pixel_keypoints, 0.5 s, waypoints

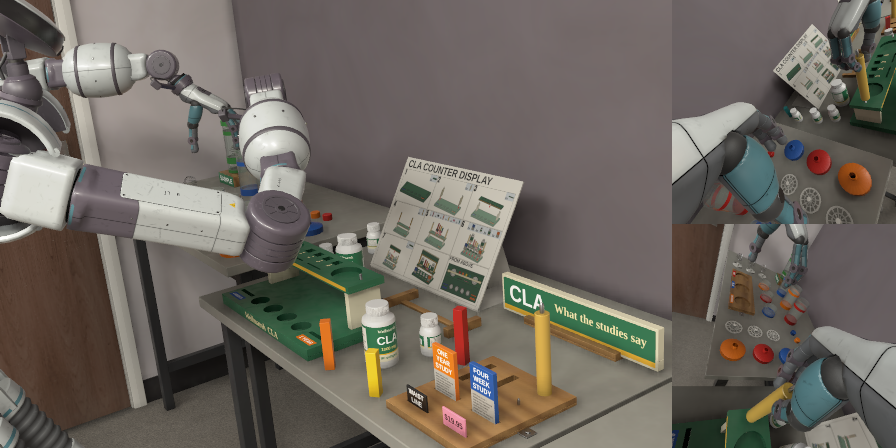R -155 -108 1976, 11 95 30, -2 -30 95, 14, tips 22 39 153, 34 74 154, 9 73 155. L -325 -216 2228, 11 95 29, -99 8 9, 98, tips 22 1 154, 34 -117 155, 9 -117 154. Base. Camera 744, -10 -95 -29

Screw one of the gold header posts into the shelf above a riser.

R429363501435437504436434498t501528490i498488496m499483491 L373314500358383500403377500t500501500i500499500m500500500 B500500500
